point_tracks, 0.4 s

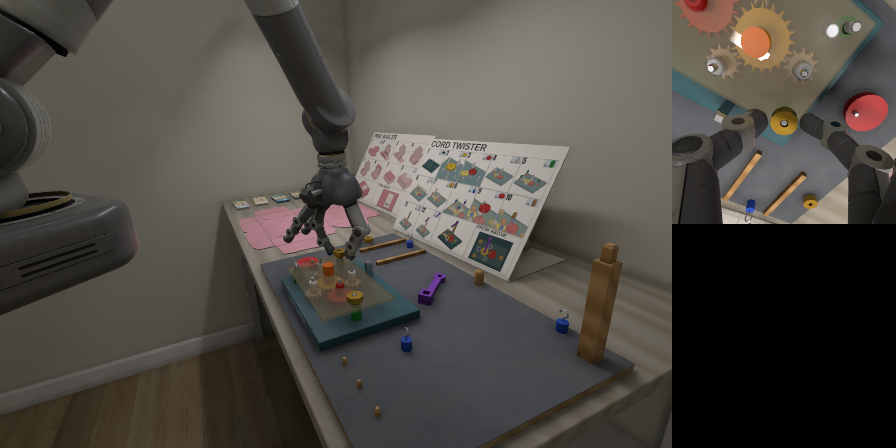R 7 51 747, 8 95 31, -79 -13 60, 31, tips 0 -28 176, 30 125 157, 0 26 178, -30 125 157. Base. Camera 374, -8 -95 -32
0: (333.9, 192.9, 0.710)
1: (347.7, 248.5, 0.732)
2: (329.1, 244.5, 0.762)
3: (0.000, -0.028, 0.176)
4: (0.030, 0.125, 0.157)
5: (0.000, 0.026, 0.178)
6: (-0.030, 0.125, 0.157)
base: (0.000, 0.000, 0.000)

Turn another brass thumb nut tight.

0: (333.4, 193.0, 0.710)
1: (347.3, 246.8, 0.742)
2: (328.7, 246.2, 0.753)
3: (0.000, -0.024, 0.176)
4: (0.030, 0.125, 0.156)
5: (0.000, 0.022, 0.178)
